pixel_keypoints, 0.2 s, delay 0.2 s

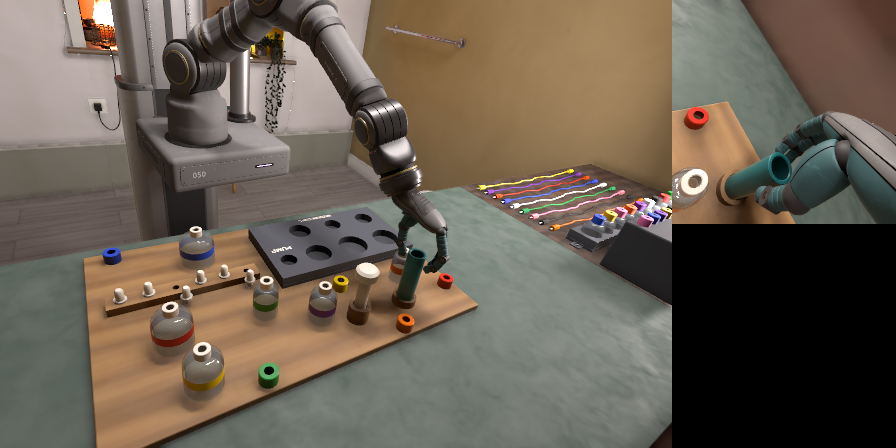R 130 53 599, -13 85 51, 77 41 -49, 38, tips 13 14 104, 18 64 105, 3 65 105. Base. Camera 1177, 13 -85 -51

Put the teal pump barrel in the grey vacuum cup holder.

R599448500567538496592558504t500508500i500494500m500496500 B500500500
